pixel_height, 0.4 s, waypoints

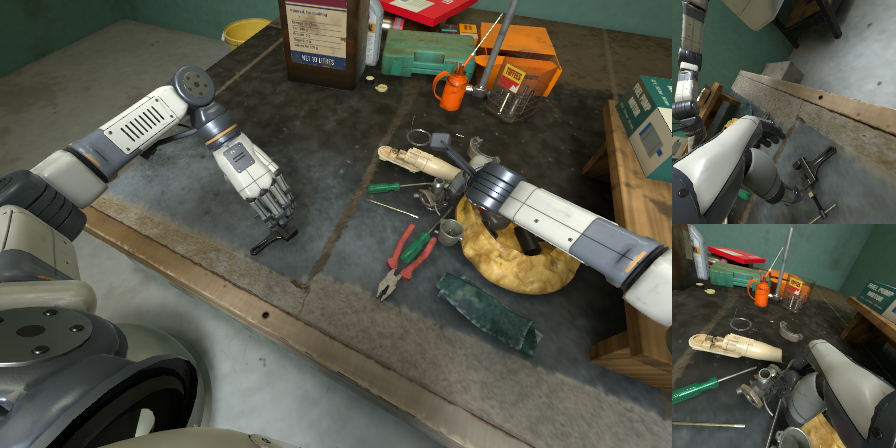R 242 480 450, -20 92 34, 67 -12 73, 0, tips 21 44 80, 17 48 124, 6 44 75, -10 40 66, -22 39 59. L -138 452 374, 13 98 12, -64 -1 77, 76, tips 15 -1 124, 21 -92 125, 4 -93 125, -13 -93 122, -28 -94 107. Camera 557, 0 80 60, 100 0 0

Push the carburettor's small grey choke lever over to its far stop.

R451188077t500500500i499500500m500500500r500500501l500500500 L248201145499500500501t500500500m500500500r500500500l500500500
